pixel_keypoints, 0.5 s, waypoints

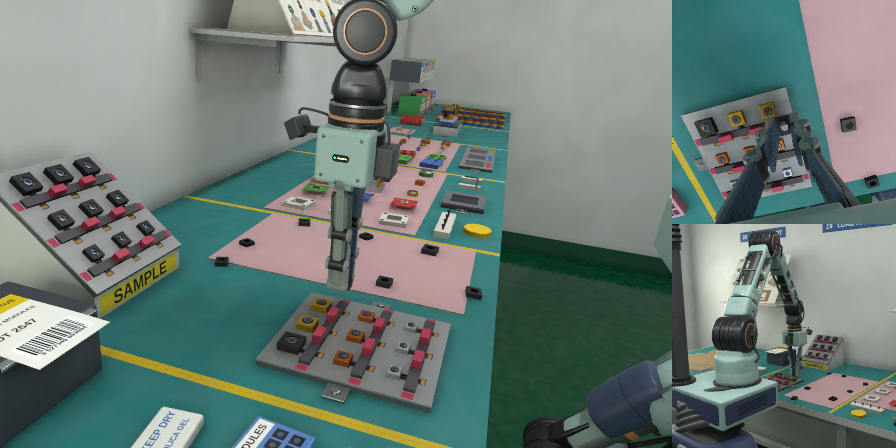R 7 57 646, -8 93 35, 31 -31 90, 17. Base. Camera 330, 8 -94 -34

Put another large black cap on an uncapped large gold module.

R480459413466617417477599415 B500500500
